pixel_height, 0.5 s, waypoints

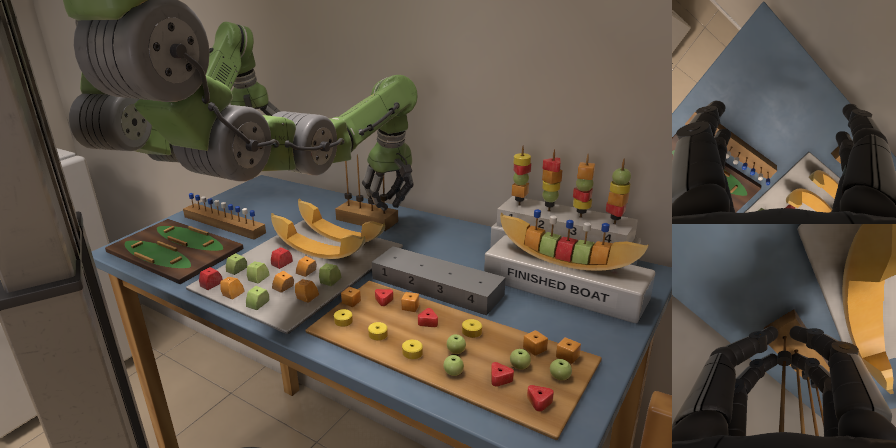R 75 512 1196, -8 97 21, -93 0 -36, 12, tips 18 -13 147, 18 15 147, -18 15 147, -18 -15 147. L -228 409 1409, 8 98 19, 99 -10 7, 126, tips 18 74 147, 18 -74 147, -18 -74 147, -18 74 147. Base. Camera 583, -3 43 90, 100 8 0

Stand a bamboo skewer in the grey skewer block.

R386179131500500500499t500500499i500500500m500496499r500503498 L259137174 B500500500
